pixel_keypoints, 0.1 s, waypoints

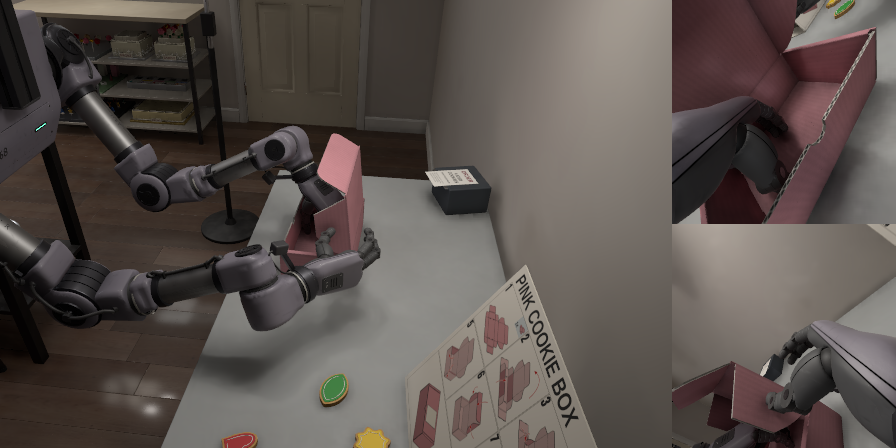R 23 21 976, 16 -55 82, 99 10 -12, 53, tips 15 14 124, 24 82 125, 5 83 125, -11 40 66, -27 38 60. L -32 28 1192, -1 83 56, -78 -35 51, 71, tips 15 -4 124, 24 -89 125, 5 -89 125, -11 -40 66, -27 -38 60. Base. Camera 1506, 2 -83 -56

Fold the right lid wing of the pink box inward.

R503567511496506509529511511t501511499i500494500m500495499r500500498l500500498 L483457508470513505498533508t498497500i500500500m500499501r500500499l500500500 B500500500
